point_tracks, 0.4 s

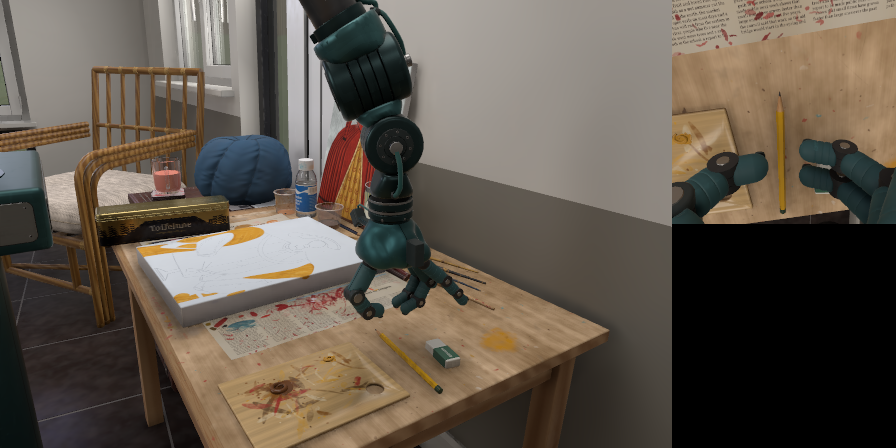R 78 128 690, 4 94 34, 90 -18 40, 22, tips 0 -21 128, 35 100 132, 12 19 131, -12 19 131, -35 102 129. Camera 388, 1 -95 -31
0: (389.4, 233.8, 0.649)
1: (376.7, 314.8, 0.681)
2: (401.3, 307.5, 0.698)
3: (0.000, -0.021, 0.128)
4: (0.035, 0.100, 0.132)
5: (0.012, 0.019, 0.131)
6: (-0.012, 0.019, 0.131)
7: (-0.035, 0.102, 0.129)

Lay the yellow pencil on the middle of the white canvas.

0: (390.0, 238.3, 0.651)
1: (376.9, 318.9, 0.683)
2: (401.5, 311.6, 0.700)
3: (0.000, -0.022, 0.128)
4: (0.035, 0.104, 0.128)
6: (-0.012, 0.018, 0.131)
